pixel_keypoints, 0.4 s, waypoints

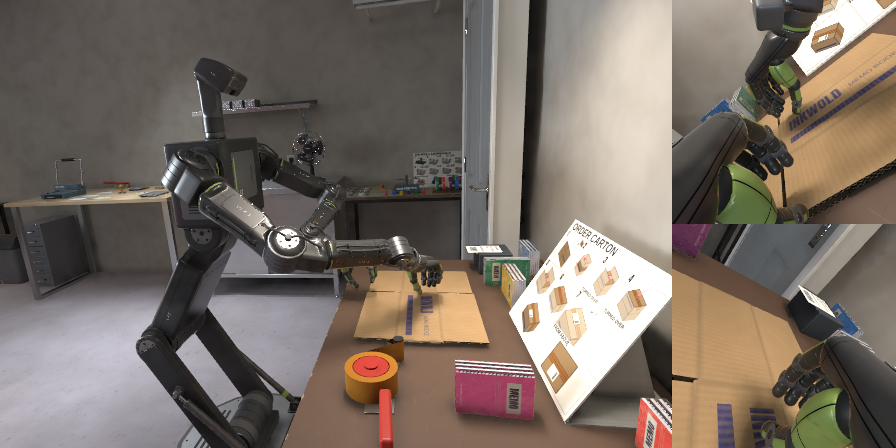R 258 184 1193, 25 86 45, 59 -51 63, 23, tips 16 27 125, 21 64 125, 4 64 125, -12 65 122, -27 67 109. L 85 177 1233, 43 89 13, -88 38 27, 36, tips 15 -21 125, 21 -72 125, 4 -72 125, -12 -73 122, -27 -75 109. Base. Camera 528, -7 -97 -23

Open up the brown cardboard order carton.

R578541500583596502587585497t499502499i500500500m500500500r500500500l500500500 L510532500520588499534580501t501500500i500499500m500500499l500500500 B500500500
